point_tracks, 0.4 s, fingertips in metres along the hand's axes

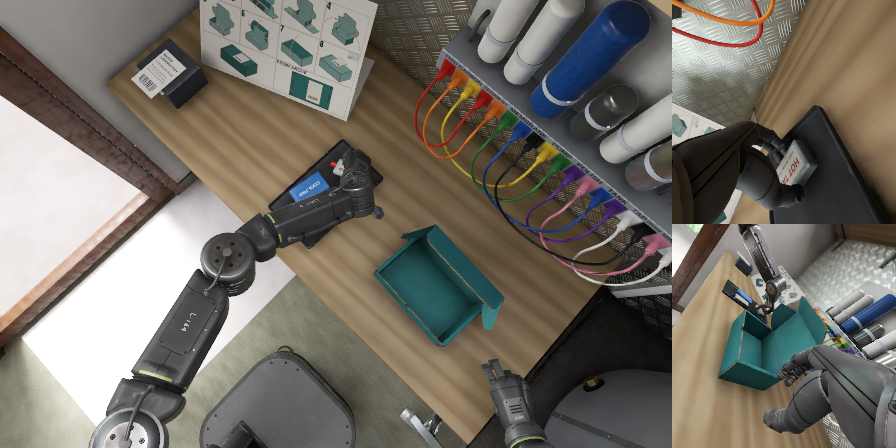R 302 304 859, 7 -5 100, -21 -98 -3, 38, tips 13 14 104, 20 65 106, 5 65 105, -8 33 56, -18 33 50. L 34 -131 1094, -37 2 93, -45 87 -20, 36, tips 13 -15 104, 20 -64 105, 5 -64 105, -8 -34 51, -18 -33 46. Base. Camera 1059, 0 -22 -98
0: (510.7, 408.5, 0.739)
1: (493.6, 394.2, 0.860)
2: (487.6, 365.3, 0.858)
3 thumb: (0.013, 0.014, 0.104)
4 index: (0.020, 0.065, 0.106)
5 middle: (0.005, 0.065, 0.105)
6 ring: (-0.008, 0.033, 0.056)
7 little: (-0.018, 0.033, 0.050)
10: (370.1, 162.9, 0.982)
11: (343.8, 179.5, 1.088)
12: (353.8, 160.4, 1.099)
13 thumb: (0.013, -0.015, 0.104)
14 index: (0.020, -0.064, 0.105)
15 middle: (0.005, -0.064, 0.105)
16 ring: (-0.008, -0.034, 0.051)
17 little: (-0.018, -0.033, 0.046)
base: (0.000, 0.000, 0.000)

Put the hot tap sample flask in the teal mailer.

0: (510.7, 408.5, 0.739)
1: (493.6, 394.2, 0.860)
2: (487.6, 365.2, 0.858)
7 little: (-0.017, 0.033, 0.050)
10: (371.1, 159.0, 0.959)
11: (345.5, 173.8, 1.067)
12: (353.0, 159.6, 1.075)
13 thumb: (0.013, -0.027, 0.102)
14 index: (0.019, -0.058, 0.104)
15 middle: (0.005, -0.059, 0.104)
16 ring: (-0.008, -0.034, 0.048)
17 little: (-0.018, -0.034, 0.043)
